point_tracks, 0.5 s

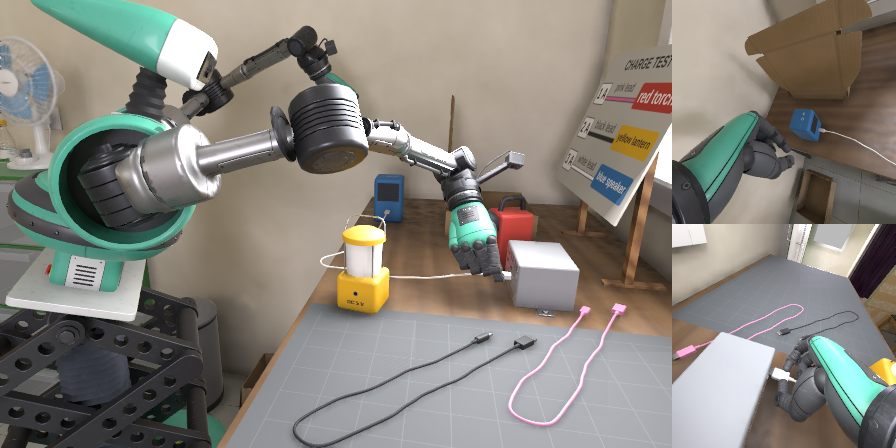R 275 93 764, 39 91 13, -29 25 -92, 5, tips 16 33 107, 18 59 108, 7 46 62, -10 43 56, -22 42 51. L 18 -239 1135, -1 98 20, -86 9 -50, 0, tips 15 -37 125, 16 -57 126, 6 -44 74, -10 -40 66, -21 -39 59. Base. Camera 351, -1 -96 -29
0: (474.4, 212.9, 0.748)
1: (498.8, 275.9, 0.775)
2: (499.4, 281.3, 0.752)
3: (0.016, 0.033, 0.107)
4: (0.018, 0.059, 0.108)
5: (0.007, 0.046, 0.062)
6: (-0.010, 0.043, 0.056)
7: (-0.022, 0.042, 0.051)
10: (342.7, 76.6, 1.111)
11: (338.7, 126.9, 1.130)
12: (345.5, 127.0, 1.140)
13: (0.015, -0.037, 0.125)
14: (0.016, -0.057, 0.126)
15: (0.006, -0.044, 0.074)
16: (-0.010, -0.040, 0.066)
17: (-0.021, -0.039, 0.059)
base: (0.000, 0.000, 0.000)

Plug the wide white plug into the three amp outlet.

0: (481.3, 213.9, 0.745)
1: (505.2, 277.1, 0.772)
2: (506.4, 281.6, 0.753)
3: (0.020, 0.056, 0.092)
4: (0.024, 0.036, 0.090)
6: (-0.010, 0.044, 0.055)
10: (343.2, 76.7, 1.111)
11: (339.2, 126.9, 1.130)
12: (346.0, 127.1, 1.140)
14: (0.016, -0.056, 0.126)
16: (-0.010, -0.041, 0.066)
